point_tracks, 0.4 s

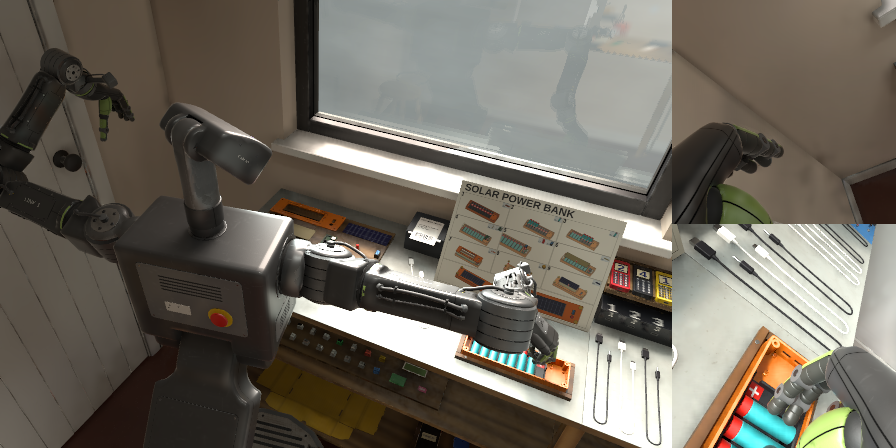R 459 308 1172, -11 75 65, 89 36 -27, 23, tips 15 28 124, 24 67 126, 6 66 126, -10 40 66, -21 39 60. L -575 -256 1291, -3 79 62, -24 59 -77, 96, tips 15 12 123, 21 -106 124, 4 -106 125, -13 -107 122, -28 -104 102. Base. Camera 1006, 3 -79 -62
0: (547.2, 320.8, 1.094)
1: (518.6, 348.4, 1.178)
2: (536.7, 356.2, 1.166)
3: (0.015, 0.028, 0.124)
4: (0.024, 0.067, 0.126)
5: (0.006, 0.066, 0.126)
6: (-0.010, 0.040, 0.066)
7: (-0.021, 0.039, 0.060)
10: (104.0, 81.4, 1.216)
11: (102.8, 135.6, 1.246)
12: (128.5, 116.0, 1.335)
13: (0.015, 0.012, 0.123)
14: (0.021, -0.106, 0.124)
15: (0.004, -0.106, 0.125)
16: (-0.013, -0.107, 0.122)
17: (-0.028, -0.104, 0.102)
base: (0.000, 0.000, 0.000)

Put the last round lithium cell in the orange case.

0: (541.5, 311.1, 1.093)
1: (513.7, 340.7, 1.174)
2: (531.5, 347.0, 1.165)
3: (0.014, 0.028, 0.124)
4: (0.024, 0.065, 0.125)
5: (0.006, 0.065, 0.125)
10: (104.1, 81.4, 1.217)
11: (102.9, 135.6, 1.246)
12: (128.6, 116.0, 1.335)
